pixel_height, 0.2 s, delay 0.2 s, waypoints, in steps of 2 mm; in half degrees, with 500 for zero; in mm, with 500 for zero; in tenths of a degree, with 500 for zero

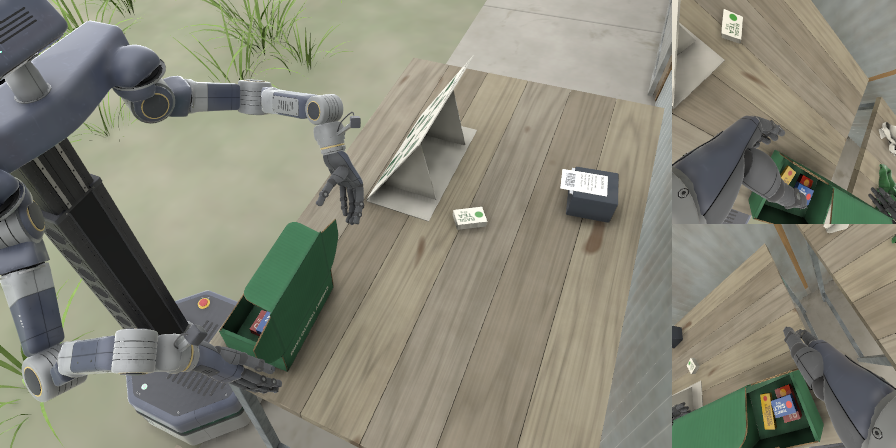R -237 888 474, 40 44 80, 49 64 -59, 29, tips 55 104 74, 27 143 97, 5 153 102, -18 145 97, -39 118 91. L -69 887 793, -33 39 -86, -69 -72 -6, 92, tips 15 7 124, 21 -100 125, 4 -101 125, -12 -101 122, -27 -97 106. Base. Camera 1922, -7 76 64, 100 9 0

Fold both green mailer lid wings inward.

R262337518510508508499t501500500i500500500m500500500r500500500l499505494 L338209517500500500501t500501500i500500500m500500500r500500500l499497498 B500500500
